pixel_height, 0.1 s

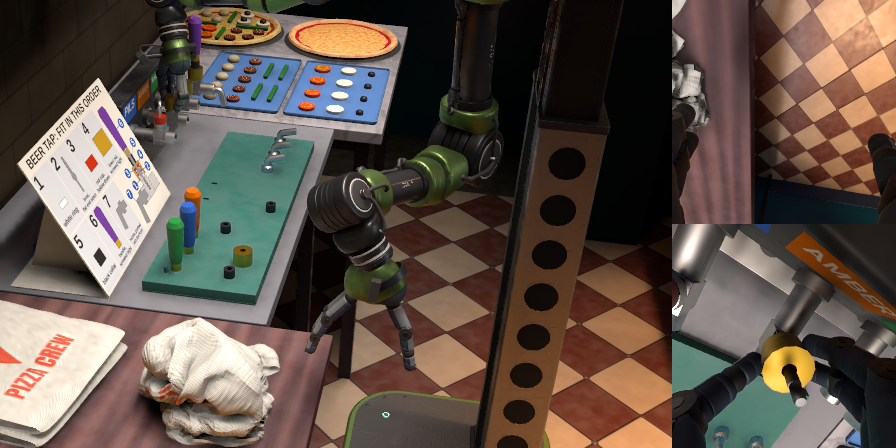R -310 864 2026, -8 98 15, -49 -17 85, 28, tips 0 -23 145, 12 22 146, -12 22 146. L 90 891 1180, -12 98 -15, 99 10 -13, 126, tips 0 75 145, 12 -74 147, -12 -74 147. Base. Camera 994, 3 50 87, 100 -6 0

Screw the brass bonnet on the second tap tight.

R171099130500568500485t500515495i500489497m500489497 L360350102500500500500 B500500500
